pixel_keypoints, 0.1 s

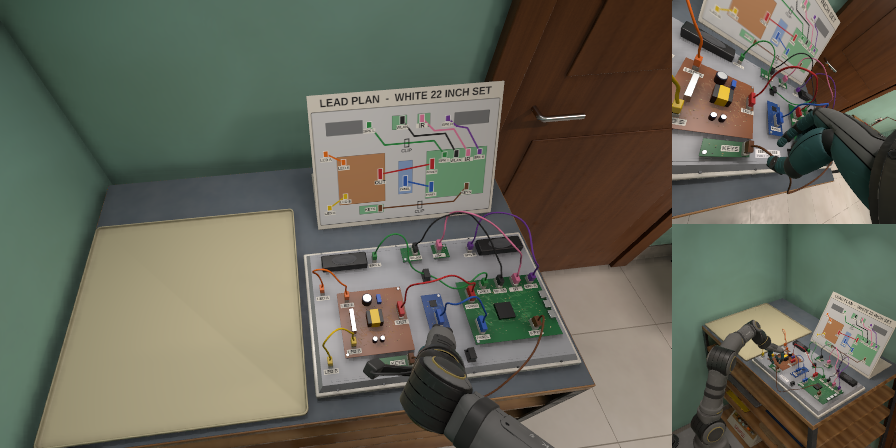R 152 220 648, 0 59 81, 49 -70 51, 9, tips 13 24 104, 13 55 105, 5 37 63. Base. Camera 1601, 0 -59 -81

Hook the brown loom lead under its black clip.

R606661520586715515594688519t500500500i500500500m500500500 B500500500
